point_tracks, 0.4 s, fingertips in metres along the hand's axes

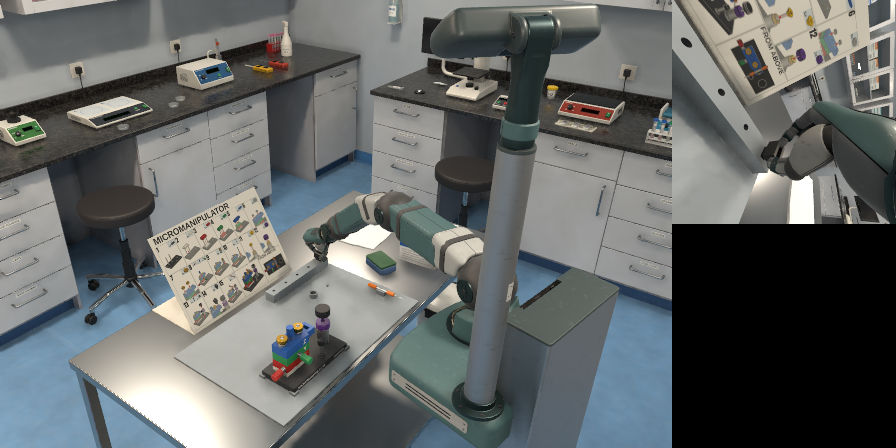R -57 92 1997, 16 58 80, -79 -42 46, 11, tips 15 28 124, 16 64 125, 6 44 70. Base. Camera 1125, 0 -87 -49
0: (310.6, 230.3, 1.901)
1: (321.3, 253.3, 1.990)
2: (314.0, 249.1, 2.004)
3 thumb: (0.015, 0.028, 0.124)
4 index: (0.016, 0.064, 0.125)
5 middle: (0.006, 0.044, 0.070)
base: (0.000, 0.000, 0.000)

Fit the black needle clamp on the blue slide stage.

0: (308.6, 231.2, 1.895)
1: (317.9, 253.9, 1.986)
2: (313.2, 251.2, 1.995)
3 thumb: (0.016, 0.035, 0.122)
4 index: (0.016, 0.057, 0.124)
5 middle: (0.006, 0.044, 0.065)
